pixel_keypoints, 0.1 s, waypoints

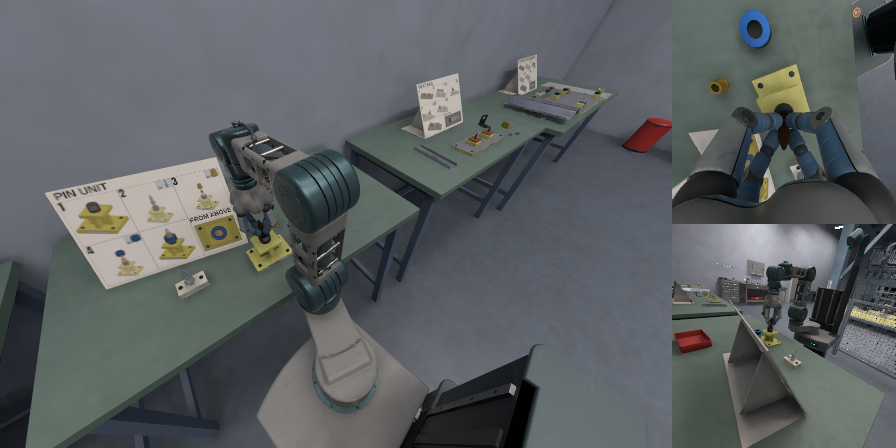R -226 9 677, 0 70 72, -46 64 -62, 14, tips 0 -16 158, 16 0 158, 0 17 158, -17 0 158. Base. Camera 628, 0 -70 -72

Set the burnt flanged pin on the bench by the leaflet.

R414457500428500494423506506t500500499i495500500m500500499r499500500 B500500500
